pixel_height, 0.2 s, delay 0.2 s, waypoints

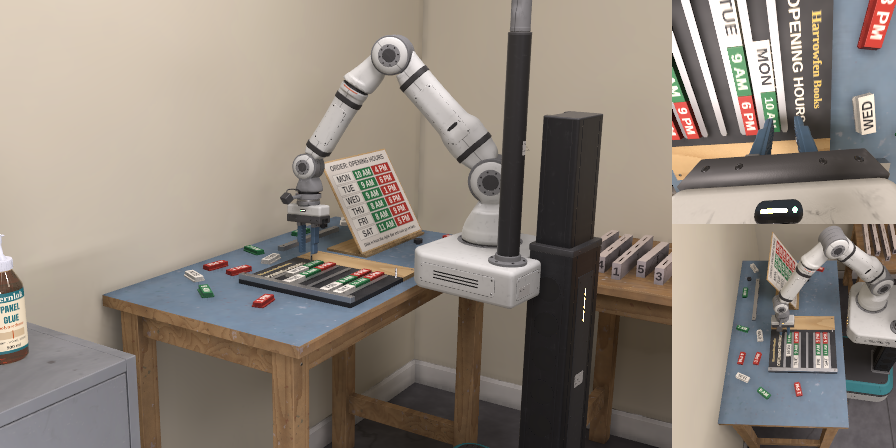R -73 609 2222, -1 100 -10, -82 5 57, 29. Base. Camera 669, 0 24 97, 100 0 0

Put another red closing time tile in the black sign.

R282246064500498500500 B500500500
